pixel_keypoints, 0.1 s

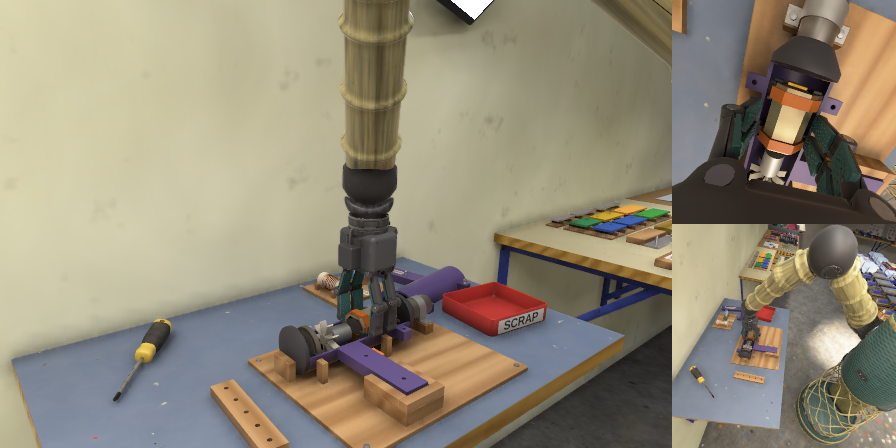R 49 151 846, -1 97 26, 63 20 -75, 66. Base. Camera 411, 1 -97 -25

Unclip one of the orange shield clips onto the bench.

R531531499512621499547648499 B500500500
